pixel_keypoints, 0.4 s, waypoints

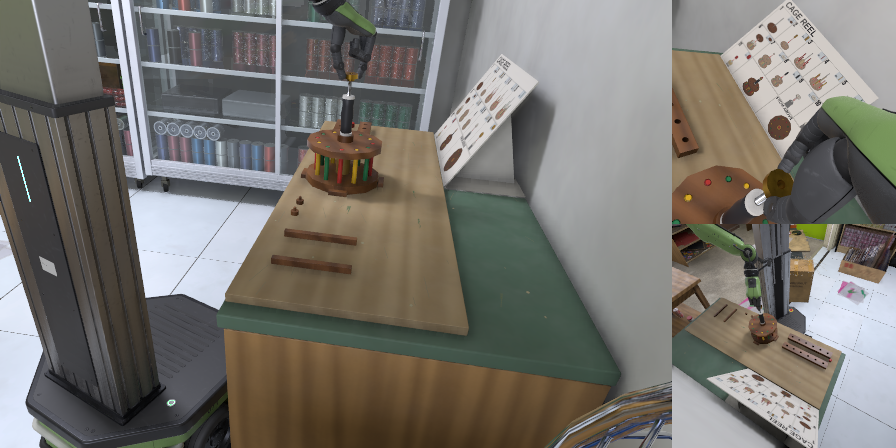R 32 -316 950, -3 87 49, 89 -20 40, 14, tips 15 26 124, 16 66 125, 6 45 63, -10 42 56. Base. Camera 1169, 7 -88 -48

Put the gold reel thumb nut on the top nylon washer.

R516187507509280509517280503t503512497i502489497m500500500r500501500 B500500500
